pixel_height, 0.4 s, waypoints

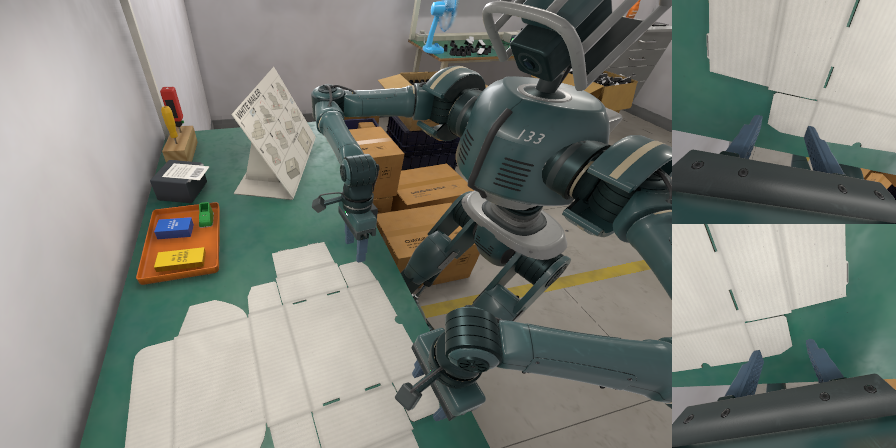R 65 569 560, 3 100 -7, -34 8 94, 60. L 177 576 230, -1 100 9, -34 -9 94, 60. Base. Camera 632, 2 66 75, 100 -3 0

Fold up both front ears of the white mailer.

R355249060500500500500 L429391056500500500500 B500500500
